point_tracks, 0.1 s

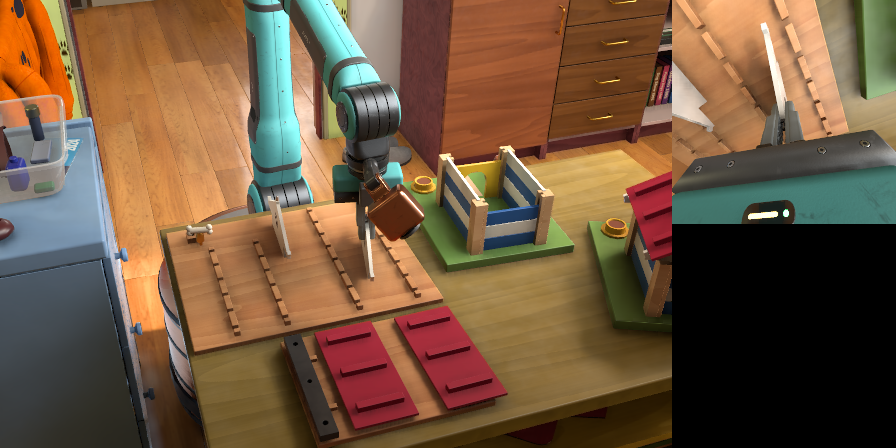R 52 12 1349, 1 83 56, 100 -5 6, 5. Camera 839, -1 -83 -56
0: (366.4, 169.0, 1.281)
1: (358.0, 230.3, 1.348)
2: (372.9, 229.5, 1.350)

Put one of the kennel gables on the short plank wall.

0: (366.5, 166.6, 1.279)
1: (359.8, 228.0, 1.346)
2: (371.5, 227.5, 1.347)
